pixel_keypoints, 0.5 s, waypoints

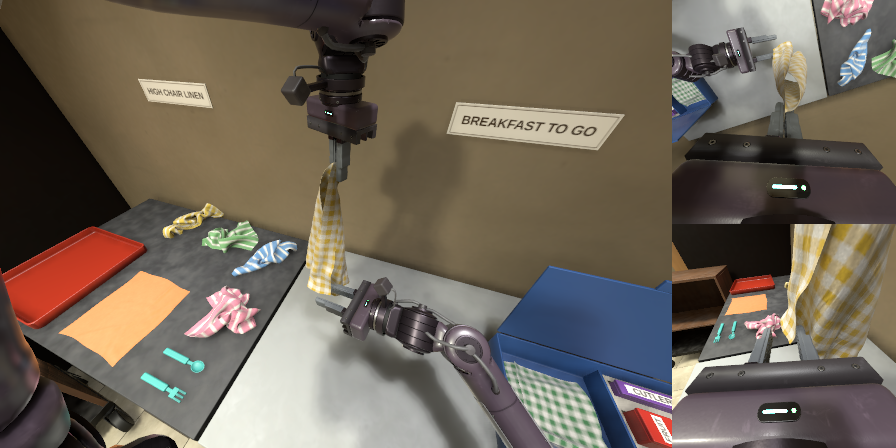R -23 166 529, -85 -15 51, 50 -57 66, 34. L 7 -94 416, 0 76 65, -70 -46 54, 2. Base. Head 12 40. Camera 689, 0 -77 -64

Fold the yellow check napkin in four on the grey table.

R537631500487608521492599479 L503315500499421497506425504
